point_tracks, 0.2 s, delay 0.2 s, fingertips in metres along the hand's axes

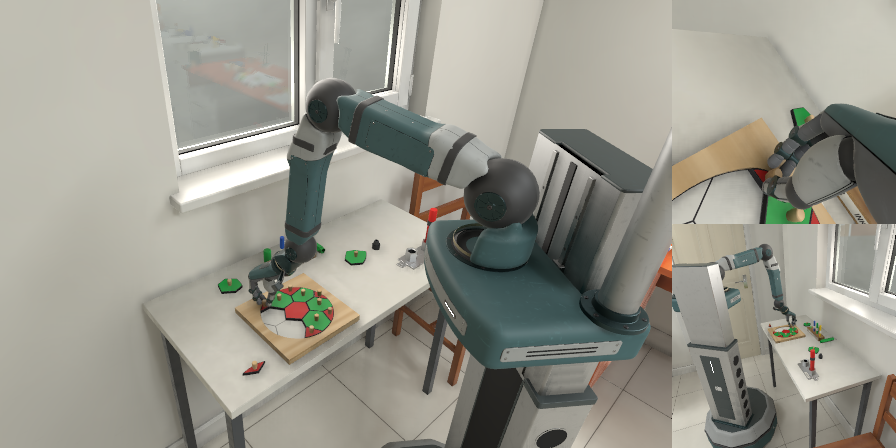R -189 202 1221, -1 84 54, -85 -29 43, 10, tips 15 35 125, 24 60 126, 7 60 125. Base. Camera 859, 4 -85 -52
0: (260.3, 263.3, 1.156)
1: (268.4, 301.3, 1.214)
2: (259.5, 297.2, 1.227)
3 thumb: (0.015, 0.035, 0.125)
4 index: (0.024, 0.060, 0.126)
5 middle: (0.007, 0.060, 0.125)
base: (0.000, 0.000, 0.000)

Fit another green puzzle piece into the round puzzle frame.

0: (252.1, 245.7, 1.150)
1: (264.0, 286.5, 1.201)
2: (250.3, 280.7, 1.223)
3 thumb: (0.015, 0.026, 0.125)
4 index: (0.024, 0.068, 0.126)
5 middle: (0.007, 0.068, 0.125)
